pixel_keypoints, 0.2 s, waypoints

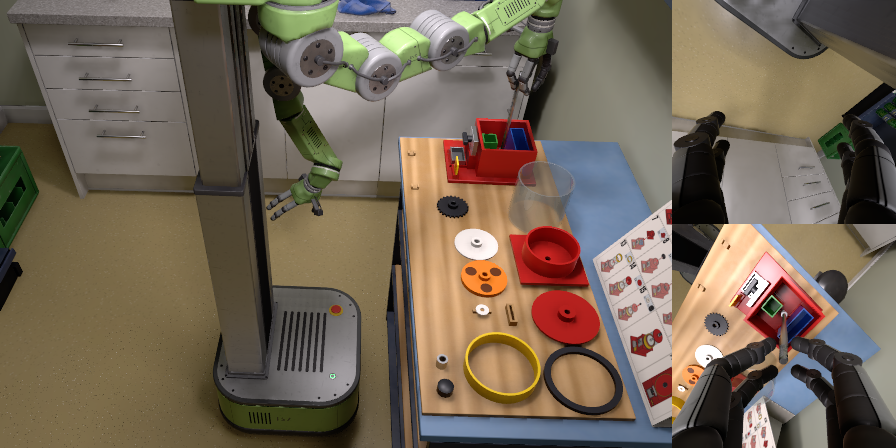R 456 -336 1524, -1 72 69, 76 -45 48, 16, tips 18 -16 147, 18 16 146, -18 15 146, -18 -15 146. L -136 -49 1977, -44 44 79, -82 17 -55, 126, tips 18 74 147, 18 -74 147, -18 -74 147, -18 74 147. Base. Camera 1939, 1 -71 -70

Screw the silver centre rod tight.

R699221503687296499689283507t500500500i500500500m500501500r500500500 L471448500 B500500500
